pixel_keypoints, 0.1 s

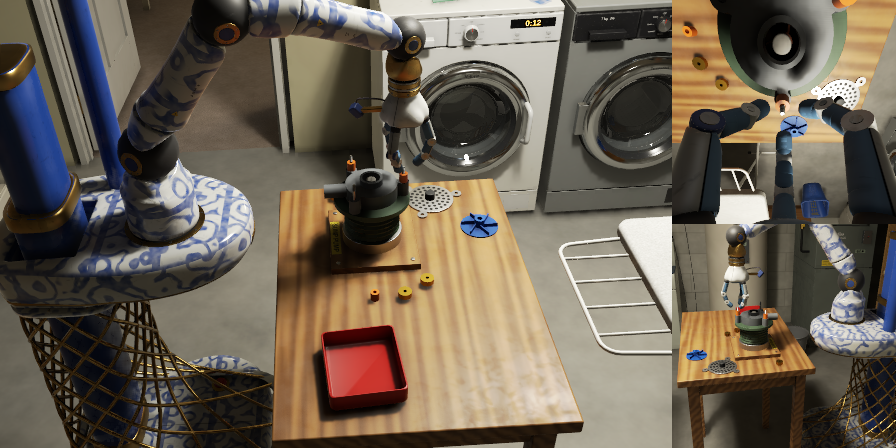R 133 -126 1451, 5 79 61, 47 -55 69, 34, tips 0 -25 147, 21 13 147, -22 12 147. Base. Camera 1784, -4 -79 -61

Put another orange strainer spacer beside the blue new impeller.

R566329504561419506570402502t500506500i496497500m505497500 B500500500
